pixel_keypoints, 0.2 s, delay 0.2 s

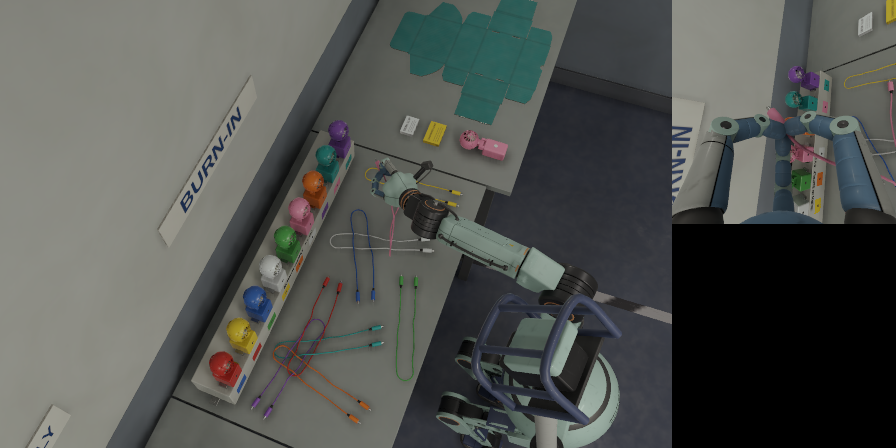R 120 -139 1760, -39 -51 77, 19 77 61, 1, tips 0 -6 130, 9 4 133, -9 4 133. Base. Camera 1868, -4 -47 -88

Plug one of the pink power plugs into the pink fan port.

R572448450542405442543411441t500505497i487493489m513494490
